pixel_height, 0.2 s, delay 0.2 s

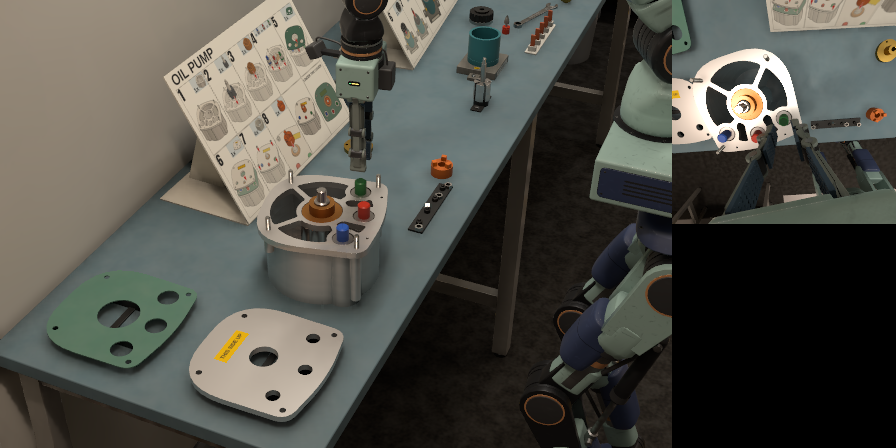R 31 904 1441, 0 100 0, 25 0 97, 27. Base. Camera 1101, -1 59 81, 100 1 0

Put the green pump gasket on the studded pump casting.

R360152196500500500500 B500503500
